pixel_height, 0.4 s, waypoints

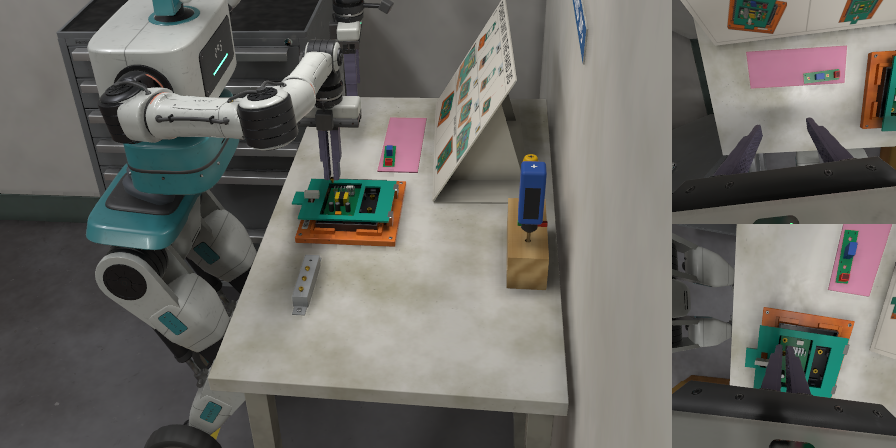R -74 925 1517, -1 100 0, 99 1 -16, 8. L -22 873 1805, 0 100 0, -7 0 -100, 82. Base. Camera 1000, -4 57 82, 100 7 0

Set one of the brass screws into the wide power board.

R332172071500500500498 L353086128 B500500500
